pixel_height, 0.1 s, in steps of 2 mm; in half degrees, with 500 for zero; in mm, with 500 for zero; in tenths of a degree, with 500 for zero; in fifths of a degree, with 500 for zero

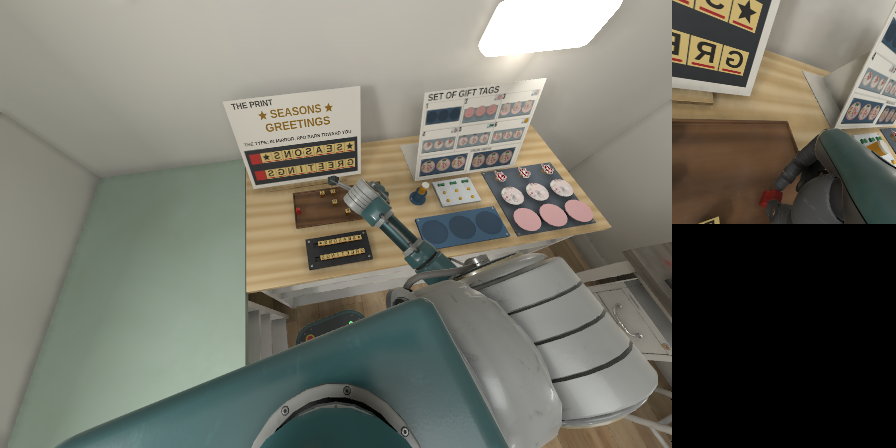R 109 680 408, 0 100 1, 55 0 84, 4, tips 15 32 125, 16 59 126, 6 43 74, -10 41 66, -21 39 59. Base. Head -20 64. Camera 1520, 0 90 44, 100 0 0

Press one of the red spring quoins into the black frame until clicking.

R366204417500500500496t499504500i500495500m500500500r500500499l500500500
